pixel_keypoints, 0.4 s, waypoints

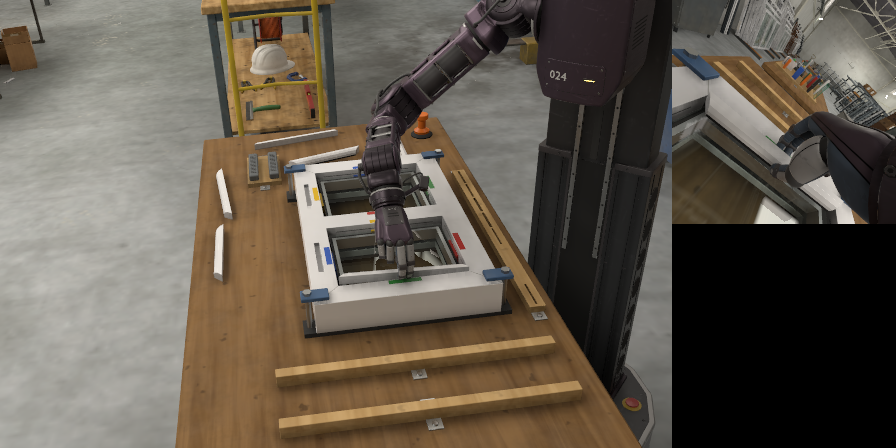R 121 83 1299, 7 93 36, 12 35 -93, 14, tips 12 26 104, 19 53 105, 5 52 105, -8 35 47, -18 35 42. Base. Camera 1675, -5 -85 -52

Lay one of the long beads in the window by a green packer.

R563478498566566493568574503t502511497i500496498m500494497r500499501l501499501 B500500500
